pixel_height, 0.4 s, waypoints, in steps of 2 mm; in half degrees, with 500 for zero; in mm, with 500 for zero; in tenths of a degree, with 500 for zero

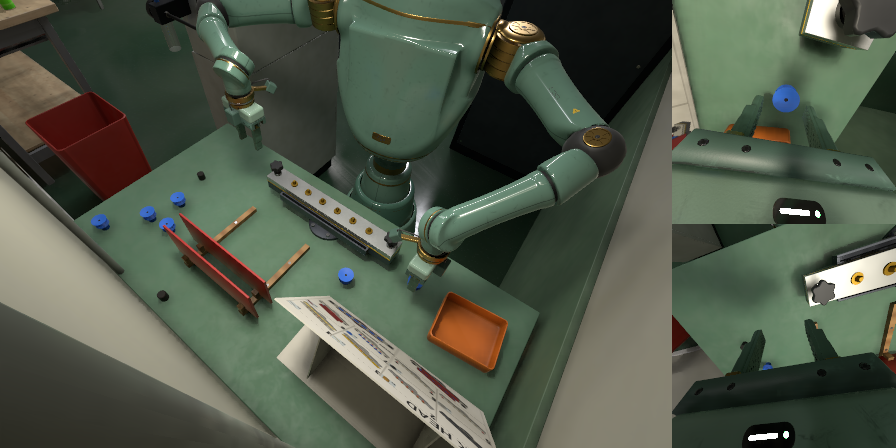R -226 626 735, -1 100 0, 75 0 -66, 56. L 221 742 374, 0 100 0, 62 0 78, 56. Base. Camera 1657, 2 81 58, 100 -2 0

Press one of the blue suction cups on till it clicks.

R249139515 L414282438500500501500 B500500500
